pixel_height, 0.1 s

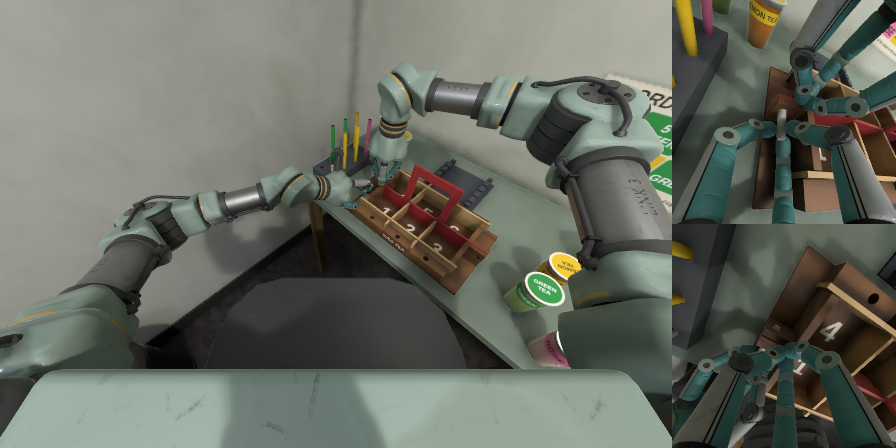R 129 441 477, 0 100 1, 69 1 -72, 0, tips 0 -5 146, 8 3 147, -2 4 146. L 86 469 463, 77 47 42, 59 -77 -23, 13, tips 0 11 144, 11 -12 145, -14 -9 146. Base. Head 0 54. Camera 510, 0 81 59, 100 0 0

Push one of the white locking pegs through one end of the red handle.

R379183053498500500540t500526481i466482471m531479470 L364189040500500500505t500500500i499501500m493499501 B500500500
